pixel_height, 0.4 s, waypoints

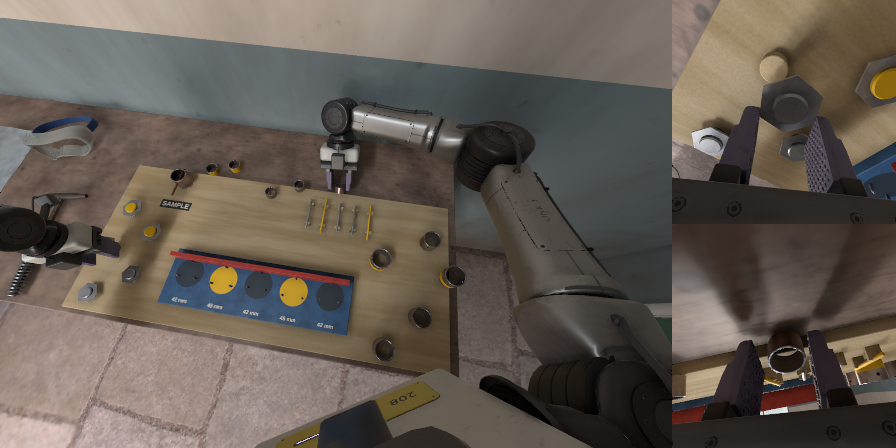R 10 560 338, -1 82 -57, 99 -8 -13, 39. L -537 517 129, 0 100 0, 93 0 36, 40. Base. Head -19 69. Camera 587, 0 93 36, 100 0 0

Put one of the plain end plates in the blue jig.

R339183027 L148262096500500500461 B500500500
